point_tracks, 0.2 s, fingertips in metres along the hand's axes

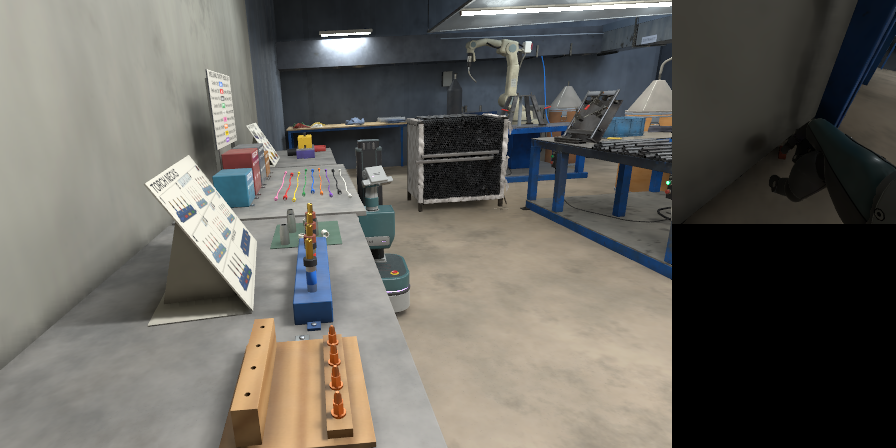R -559 440 2624, -47 87 18, -45 -41 79, 22, tips 15 21 125, 15 73 126, 6 44 74, -10 40 66, -21 39 60. Base. Camera 1180, -5 -96 -29
0: (255.9, 275.9, 2.602)
1: (248.8, 293.4, 2.607)
2: (246.9, 289.9, 2.640)
3 thumb: (0.015, 0.021, 0.125)
4 index: (0.015, 0.073, 0.126)
5 middle: (0.006, 0.044, 0.074)
6 ring: (-0.010, 0.040, 0.066)
7 little: (-0.021, 0.039, 0.060)
base: (0.000, 0.000, 0.000)

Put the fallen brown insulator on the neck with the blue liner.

0: (255.6, 275.7, 2.603)
1: (248.6, 293.2, 2.609)
2: (246.8, 289.7, 2.641)
3 thumb: (0.015, 0.022, 0.125)
4 index: (0.015, 0.071, 0.126)
6 ring: (-0.010, 0.040, 0.065)
7 little: (-0.021, 0.039, 0.059)
